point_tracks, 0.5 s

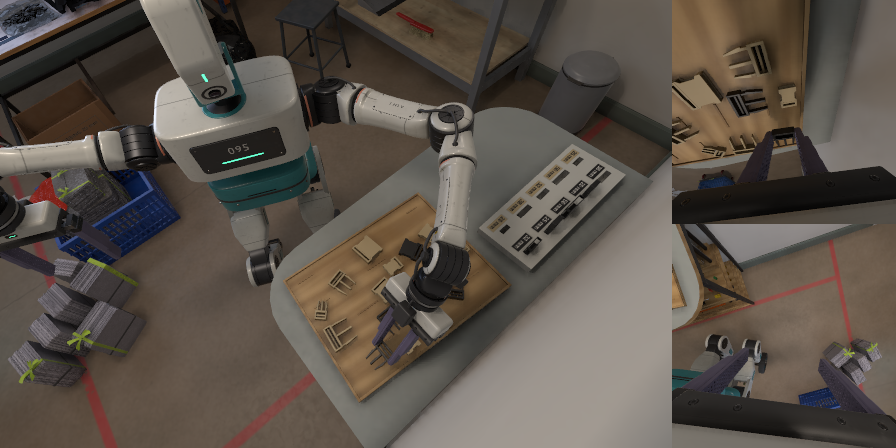R -520 74 718, 11 49 87, -97 25 -2, 128. L 105 260 734, -30 75 58, 59 63 -51, 39. Base. Camera 833, -11 -49 -87
0: (29.9, 232.0, 0.615)
1: (116.0, 250.1, 0.720)
2: (44.8, 268.5, 0.717)
10: (409.8, 312.8, 0.664)
11: (395.0, 359.3, 0.719)
12: (376.3, 336.4, 0.750)
base: (0.000, 0.000, 0.000)

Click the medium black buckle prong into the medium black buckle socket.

0: (30.0, 231.9, 0.615)
1: (116.0, 250.1, 0.720)
2: (44.9, 268.5, 0.717)
10: (431.6, 288.3, 0.653)
11: (417.3, 328.3, 0.725)
12: (412.6, 320.1, 0.739)
